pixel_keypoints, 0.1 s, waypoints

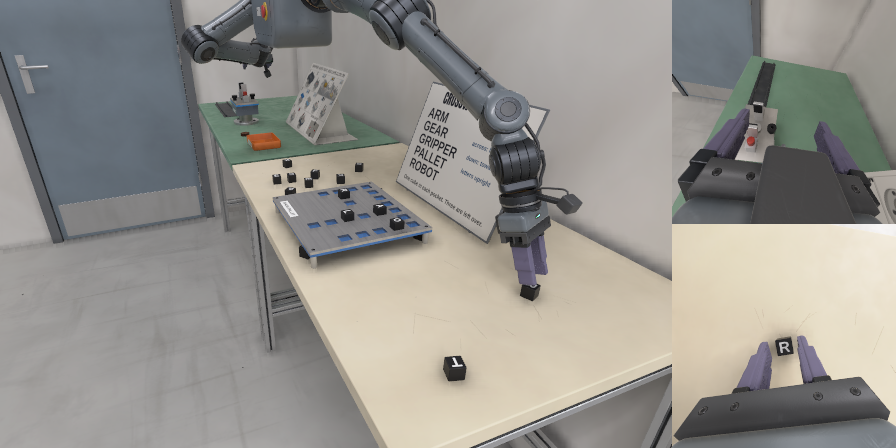R 357 88 780, 25 95 20, -72 32 -62, 38. L -357 -711 1922, -31 1 95, 94 -17 31, 94. Base. Camera 1324, -2 -89 -45

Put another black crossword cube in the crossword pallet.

R684478500702563499687581500 L424245500432261500407263500 B500500500
